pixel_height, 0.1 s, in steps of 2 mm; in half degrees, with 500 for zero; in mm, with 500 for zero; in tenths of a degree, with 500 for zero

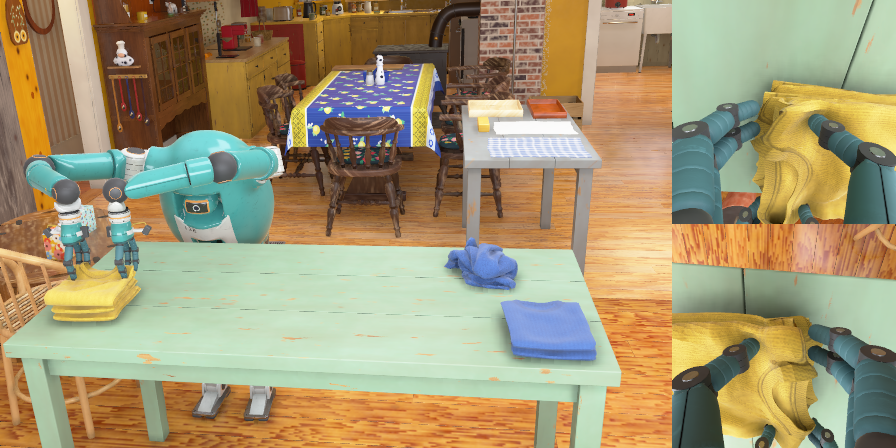R -780 809 1845, -1 100 -8, 3 8 100, 46, tips 0 -32 146, 12 31 147, -12 31 147. L -636 811 1844, 1 100 -7, -3 -7 -100, 46, tips 0 32 145, 12 -31 147, -12 -31 147. Base. Camera 1661, -2 35 94, 100 4 0

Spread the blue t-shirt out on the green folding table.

R077269426501500500508t500495500i500506500m500505500 L127268425501500500508t500505500i500495500m500495500 B500500500
